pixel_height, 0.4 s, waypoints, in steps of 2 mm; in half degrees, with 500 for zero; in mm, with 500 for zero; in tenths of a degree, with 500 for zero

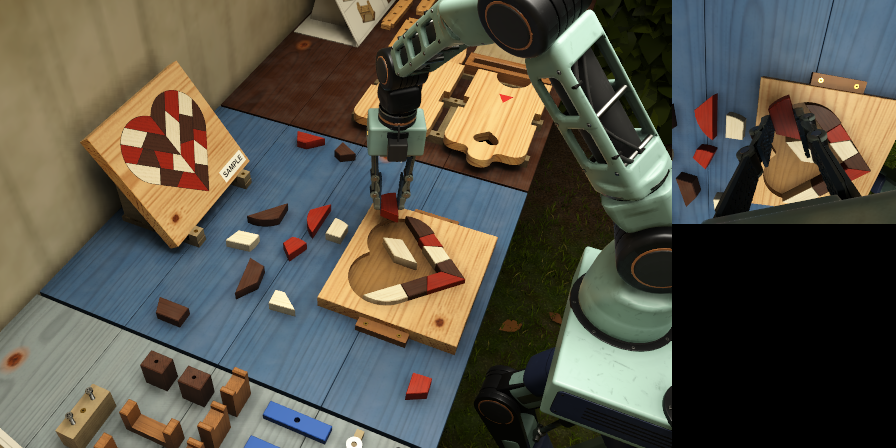R 106 847 906, -1 100 0, 100 1 1, 31. Base. Camera 1735, 1 71 70, 100 -1 0

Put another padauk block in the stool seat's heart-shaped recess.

R387211440500460500494 B500500500
